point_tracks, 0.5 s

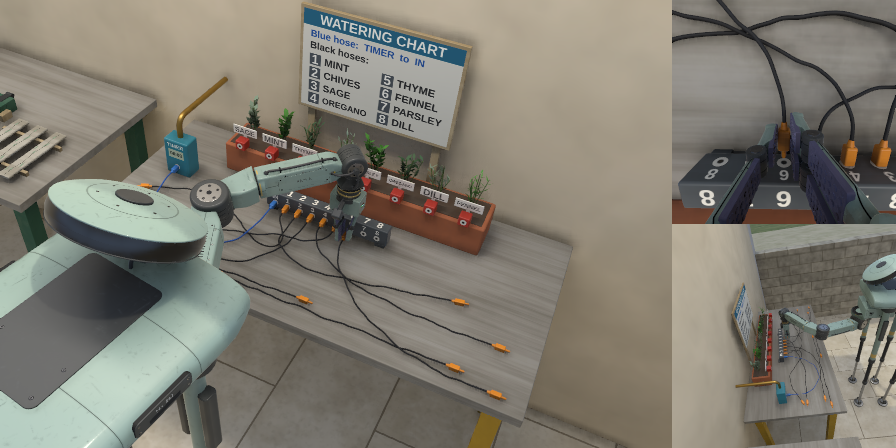R 23 25 1849, -7 74 67, -91 -32 26, 13. Base. Camera 1320, 6 -74 -67
0: (346.9, 199.0, 1.768)
1: (349.0, 234.1, 1.844)
2: (338.0, 230.3, 1.853)
base: (0.000, 0.000, 0.000)

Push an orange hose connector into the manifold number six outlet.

0: (347.3, 199.3, 1.774)
1: (347.4, 233.4, 1.852)
2: (340.7, 230.9, 1.858)
